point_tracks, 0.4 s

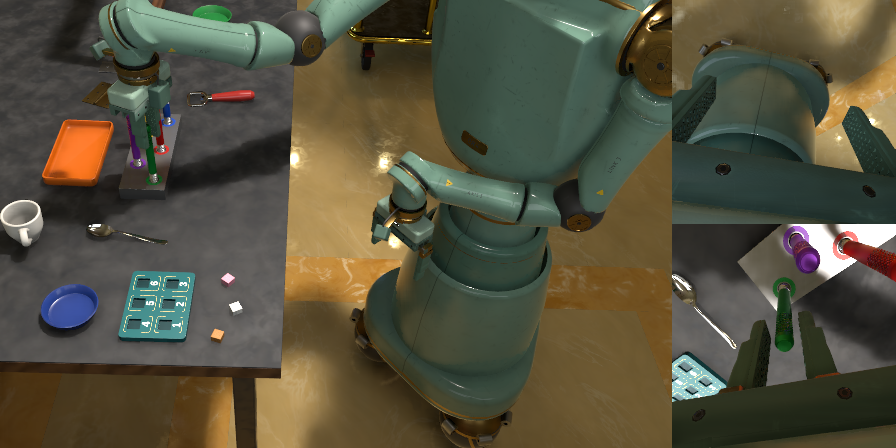R -318 -150 1209, -7 70 71, 37 -65 67, 26. L 122 62 1415, -7 70 72, -65 -58 50, 110. Camera 1712, 7 -69 -72
0: (137.8, 74.3, 1.124)
1: (139.6, 142.0, 1.194)
2: (154.2, 126.7, 1.225)
10: (404.8, 211.4, 1.329)
11: (374.1, 235.1, 1.447)
12: (419.7, 274.3, 1.383)

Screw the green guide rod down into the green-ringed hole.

0: (137.2, 74.5, 1.124)
1: (147.1, 142.9, 1.195)
2: (145.9, 125.9, 1.225)
10: (404.9, 211.3, 1.329)
11: (374.2, 235.0, 1.447)
12: (419.7, 274.1, 1.383)
